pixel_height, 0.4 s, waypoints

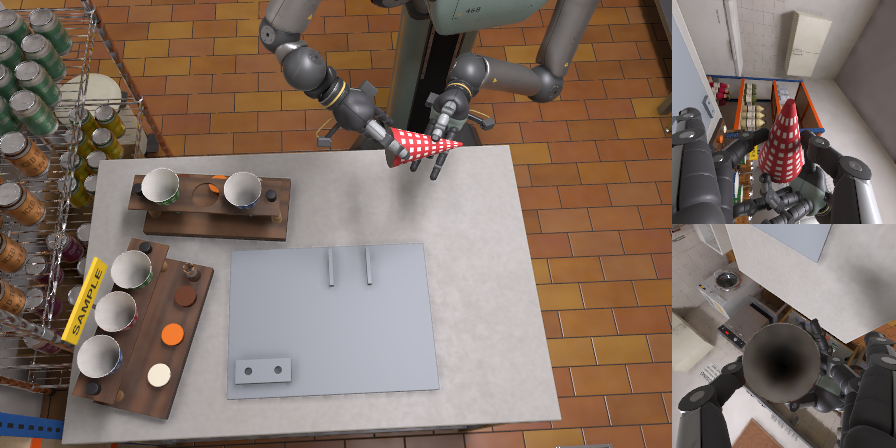R 122 951 568, 75 58 -33, -18 65 74, 68, tips 0 -46 145, 23 91 138, 0 39 147, -23 92 137. L 200 964 578, -42 -21 -88, 9 -98 19, 32, tips 0 26 145, 23 -94 137, 0 -24 147, -23 -88 140. Base. Camera 1255, 0 92 39, 100 -1 0

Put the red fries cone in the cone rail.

R394144304501500500486t500504500i500496503m500493500r500495503 L433143291500500498502t500501500i500501500m500499500r500500500 B500500500
